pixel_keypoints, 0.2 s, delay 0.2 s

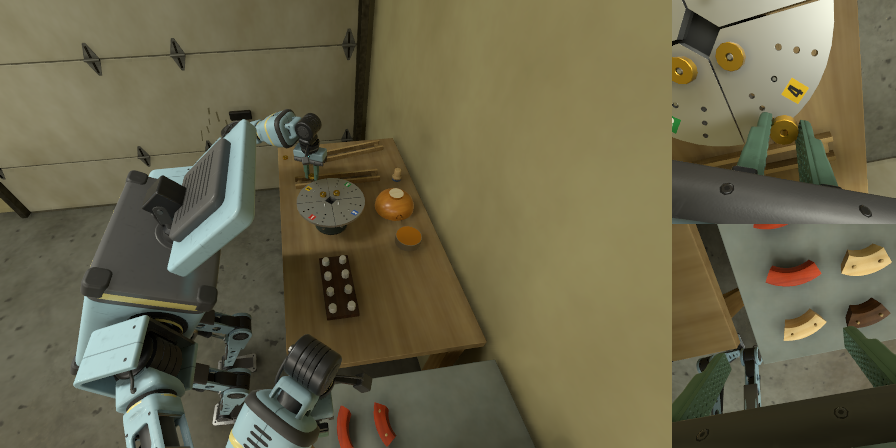R -34 362 675, 1 67 74, 15 74 -66, 110. L -91 -184 1239, 0 67 75, -94 -25 22, 25. Base. Camera 1769, 0 -67 -74

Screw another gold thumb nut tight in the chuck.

R480732500 L483410450482451447488449459 B500500500
